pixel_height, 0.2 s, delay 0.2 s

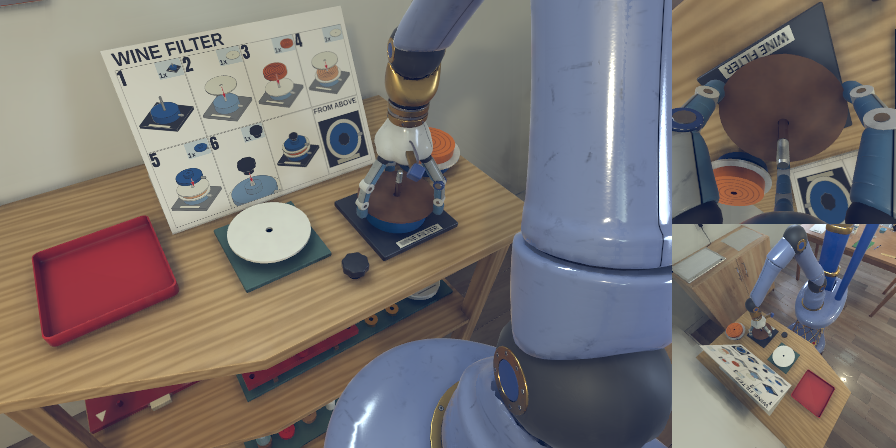R 105 475 558, 0 100 0, -90 0 44, 129, tips 0 -73 148, 62 36 147, -62 35 148. Base. Camera 526, 0 70 71, 100 0 0

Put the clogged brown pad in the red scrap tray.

R399163116500500500486t500510502i487492503m512493503 B500500500
